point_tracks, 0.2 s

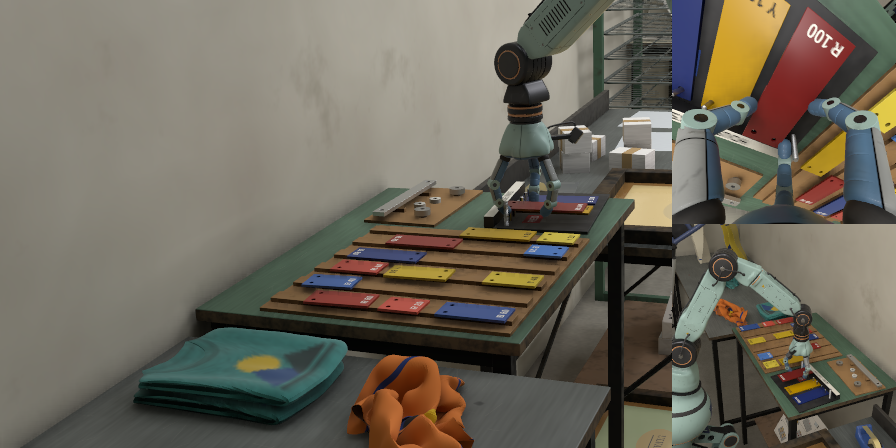R 337 -34 1963, 8 96 27, -37 28 -88, 64, tips 0 -42 146, 33 20 146, -34 20 146. Base. Camera 559, -7 -96 -27
0: (524.9, 136.7, 1.931)
1: (532.6, 197.7, 2.001)
2: (522.0, 210.2, 1.926)
3: (0.000, -0.042, 0.146)
4: (0.033, 0.020, 0.146)
5: (-0.034, 0.020, 0.146)
base: (0.000, 0.000, 0.000)

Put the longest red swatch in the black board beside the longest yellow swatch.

0: (525.0, 139.0, 1.933)
1: (531.8, 201.0, 1.995)
2: (523.0, 211.3, 1.934)
3: (0.000, -0.036, 0.145)
4: (0.030, 0.017, 0.145)
5: (-0.031, 0.017, 0.145)
